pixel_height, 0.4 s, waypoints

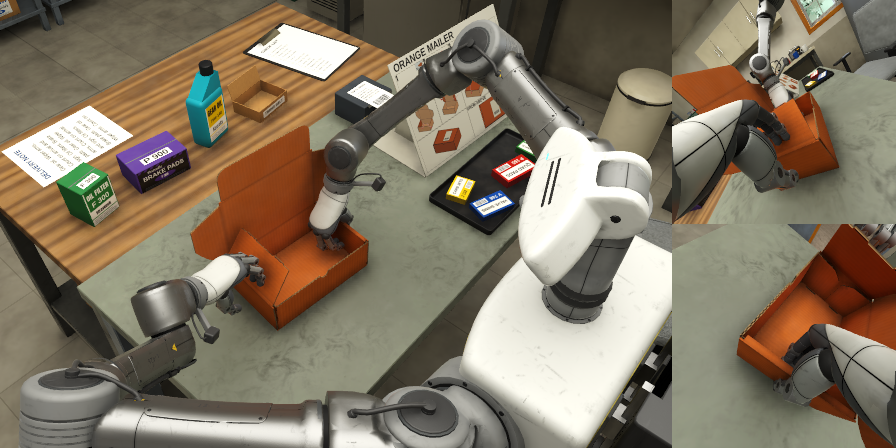R 5 1061 947, 25 94 22, -66 33 -67, 5, tips 17 38 133, 23 58 133, 6 59 131, -11 47 60. L -180 981 737, 21 93 31, -51 38 -77, 49, tips 13 -18 134, 25 -82 136, 6 -83 135, -11 -84 131. Base. Camera 1087, 0 73 69, 100 1 0

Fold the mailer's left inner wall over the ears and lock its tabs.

R340242016501500498495t506541479i499486494m499488494r500500500 L257287097482506513501t500500500i500498499m500500501 B500500500
